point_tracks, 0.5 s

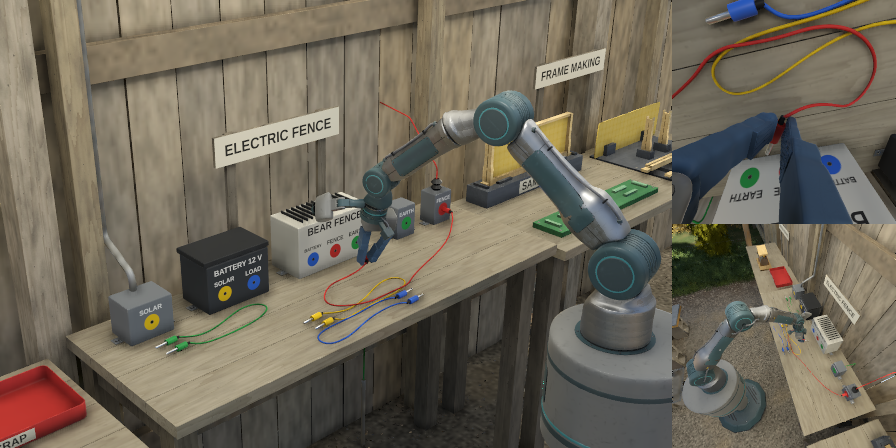R 72 91 2376, -17 82 55, -96 -1 -27, 10. Base. Camera 1111, 0 -92 -40
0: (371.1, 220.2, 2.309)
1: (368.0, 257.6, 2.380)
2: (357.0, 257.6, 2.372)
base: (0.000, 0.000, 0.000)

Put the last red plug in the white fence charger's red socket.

0: (361.9, 219.4, 2.361)
1: (356.2, 256.5, 2.428)
2: (350.4, 258.5, 2.414)
